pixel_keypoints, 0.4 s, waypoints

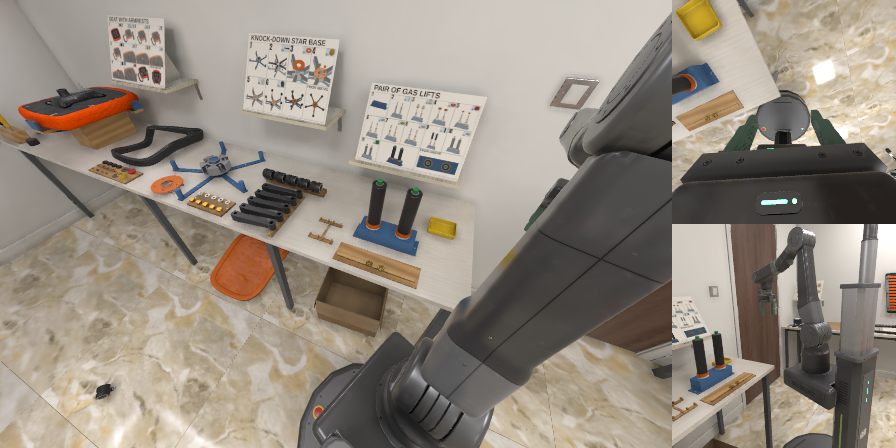R 490 25 537, 0 70 71, 74 48 -48, 76. Base. Camera 744, 0 -70 -71

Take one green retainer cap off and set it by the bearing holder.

R695417598652473564680488604
